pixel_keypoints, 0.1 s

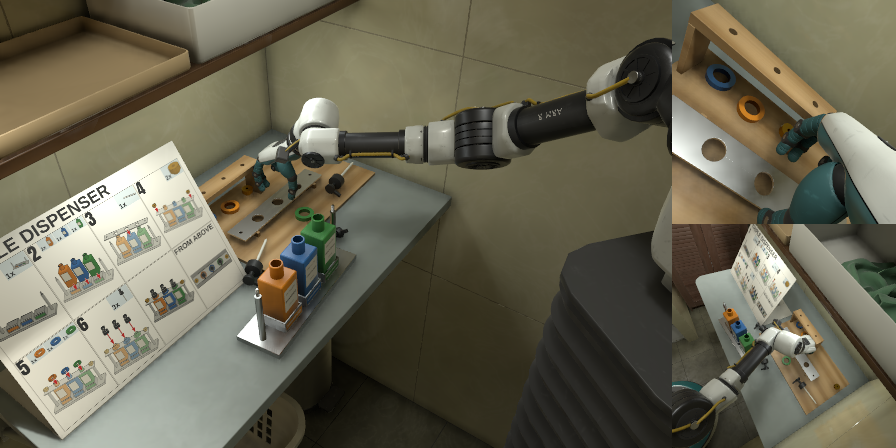R -129 -77 1279, 0 76 65, -86 -33 39, 57, tips 15 11 124, 24 82 125, 6 83 125, -10 40 66, -21 39 60. Base. Camera 808, 0 -77 -63

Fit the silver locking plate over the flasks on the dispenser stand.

R437380506455459502426440506t500499500i500500500r500500500l501500500 B500500500
